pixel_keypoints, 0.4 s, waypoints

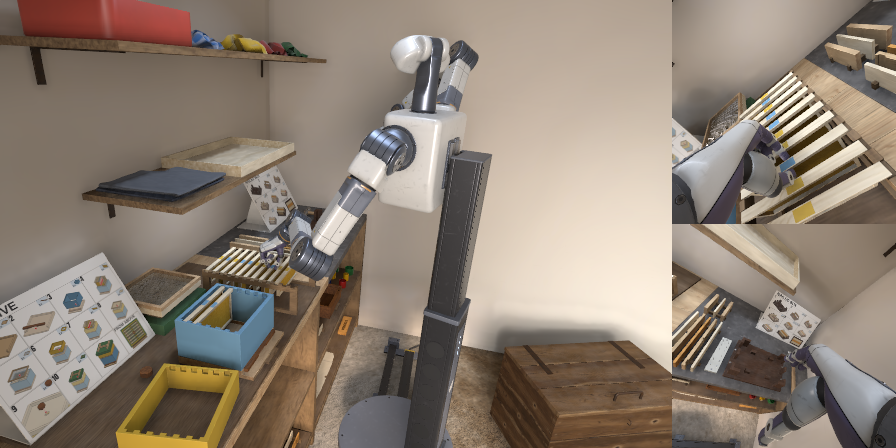R 169 -307 1848, -5 93 36, -86 -22 46, 96, tips 15 -12 123, 21 106 124, 4 106 125, -13 107 122, -28 104 102. L -236 156 1521, -4 93 36, 96 13 -23, 5, tips 15 -32 124, 16 -61 125, 6 -44 74, -10 -40 66, -21 -39 59. Base. Camera 835, 5 -93 -36

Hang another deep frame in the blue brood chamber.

R539357500 L436517500438562501434560499t500498499i500502500m500500500r500500500l500499499 B500501500
